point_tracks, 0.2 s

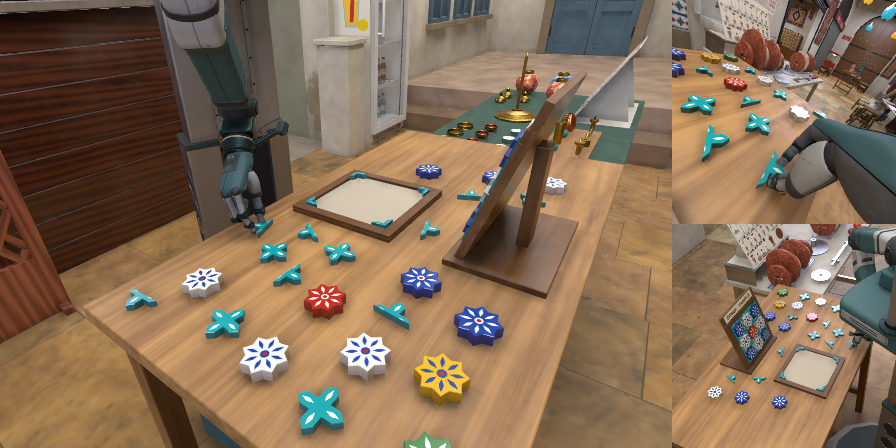R -153 -2 780, 33 88 35, -35 46 -82, 5, tips 15 33 125, 15 62 126, 6 44 74. Base. Camera 392, -4 -87 -49
0: (229.2, 164.3, 0.738)
1: (258.8, 219.0, 0.790)
2: (252.2, 224.9, 0.769)
3: (0.015, 0.033, 0.125)
4: (0.015, 0.062, 0.126)
5: (0.006, 0.044, 0.074)
base: (0.000, 0.000, 0.000)

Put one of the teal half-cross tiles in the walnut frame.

0: (229.2, 163.2, 0.737)
1: (258.1, 218.7, 0.787)
2: (252.6, 223.5, 0.770)
3: (0.015, 0.035, 0.124)
4: (0.016, 0.059, 0.125)
5: (0.006, 0.044, 0.071)
